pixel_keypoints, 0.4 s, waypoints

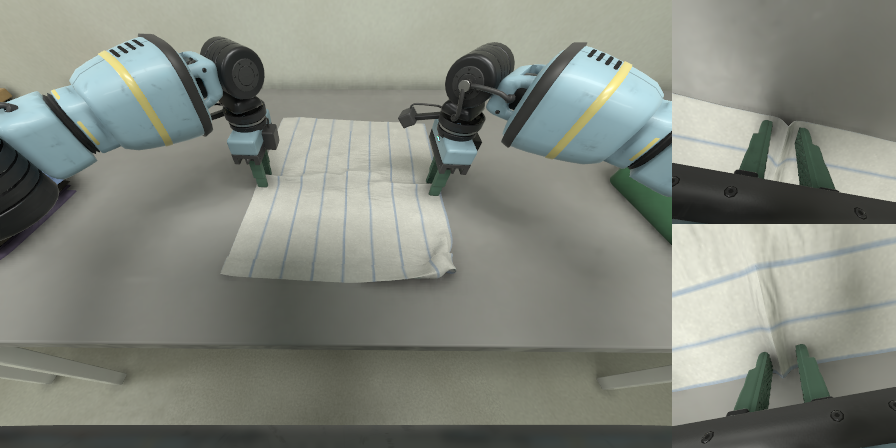R 203 -83 524, 0 62 79, 7 -78 62, 26. L -154 -103 539, 0 62 78, 6 -78 62, 26. Base. Head 0 52. Camera 372, 0 -62 -78

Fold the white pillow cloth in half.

R617362504597450509594431498 L413350504430420499426437508 B500500500
